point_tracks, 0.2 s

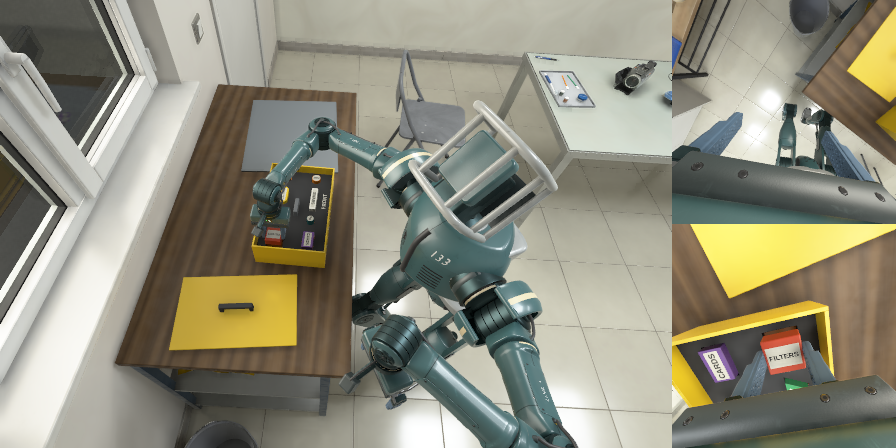R -197 33 1193, -5 57 82, -100 -9 0, 49. L 85 299 753, -4 57 82, -36 -77 52, 110. Base. Camera 1107, 4 -57 -82
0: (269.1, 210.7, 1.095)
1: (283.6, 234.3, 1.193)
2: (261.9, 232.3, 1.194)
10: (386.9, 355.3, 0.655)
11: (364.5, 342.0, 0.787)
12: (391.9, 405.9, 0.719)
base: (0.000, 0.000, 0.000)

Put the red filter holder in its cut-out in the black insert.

0: (269.6, 211.6, 1.100)
1: (283.4, 235.1, 1.198)
2: (263.1, 233.4, 1.198)
